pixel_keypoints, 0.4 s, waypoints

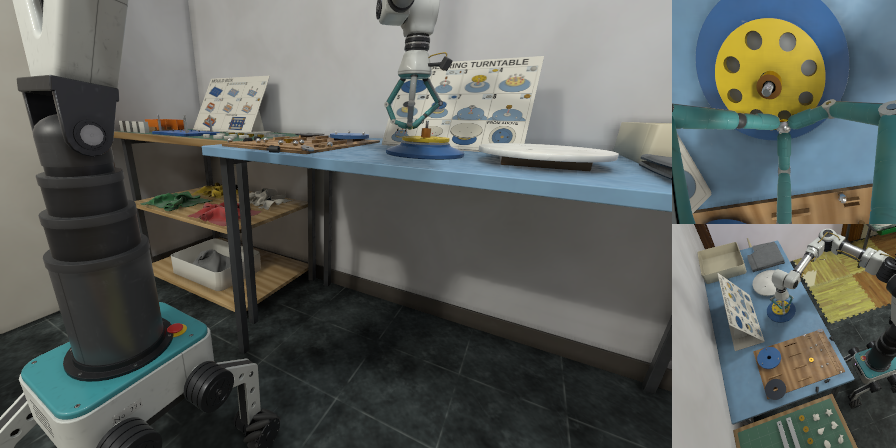R 194 -232 848, -2 94 33, -96 8 -28, 11, tips 0 -12 166, 10 6 167, -10 6 167. Base. Camera 879, 2 -94 -33

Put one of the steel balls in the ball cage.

R575308508574380506567380509t500504498i494496497m507496496 B500500500
